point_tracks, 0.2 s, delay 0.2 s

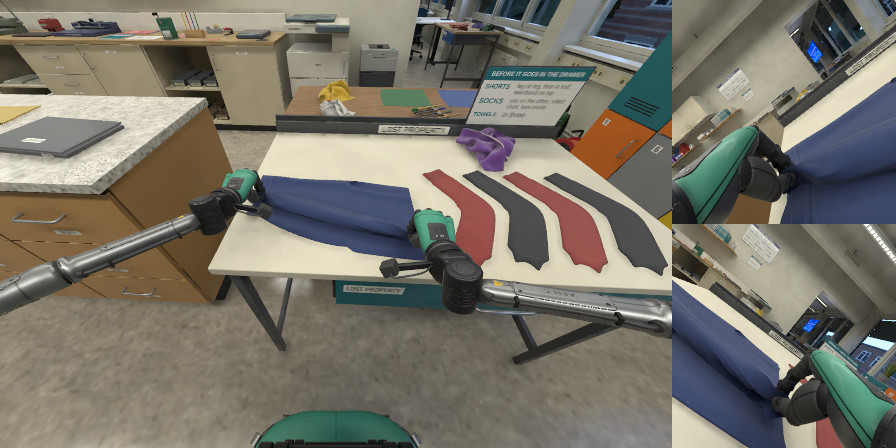R 186 18 541, 5 15 99, 6 -99 15, 0, tips 17 35 125, 21 49 125, 8 50 126, -12 47 122, -28 49 109. L -218 -90 644, 4 15 99, -6 99 -15, 1, tips 16 -35 125, 22 -51 126, 6 -50 126, -13 -47 122, -28 -49 109. Base. Head 0 35. Camera 1232, 0 -69 -73
0: (430.4, 223.0, 0.423)
1: (411.8, 234.6, 0.540)
2: (411.9, 226.4, 0.543)
3: (0.017, 0.035, 0.125)
4: (0.021, 0.049, 0.125)
5: (0.008, 0.050, 0.126)
6: (-0.012, 0.047, 0.122)
7: (-0.028, 0.049, 0.109)
10: (239.8, 176.9, 0.525)
11: (258.7, 195.1, 0.642)
12: (259.5, 188.1, 0.645)
13: (0.016, -0.035, 0.125)
14: (0.022, -0.051, 0.126)
15: (0.006, -0.050, 0.126)
16: (-0.013, -0.047, 0.122)
17: (-0.028, -0.049, 0.109)
base: (0.000, 0.000, 0.000)
head: (0.000, 0.619)

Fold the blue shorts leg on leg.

0: (431.7, 217.5, 0.419)
1: (412.7, 230.4, 0.536)
2: (412.8, 222.2, 0.539)
3: (0.020, 0.074, 0.105)
4: (0.018, 0.027, 0.114)
5: (0.005, 0.039, 0.120)
10: (239.7, 175.0, 0.524)
11: (258.6, 193.4, 0.641)
12: (259.4, 186.7, 0.644)
13: (0.020, -0.075, 0.104)
14: (0.018, -0.027, 0.114)
15: (0.005, -0.038, 0.119)
16: (-0.012, -0.048, 0.122)
17: (-0.027, -0.048, 0.109)
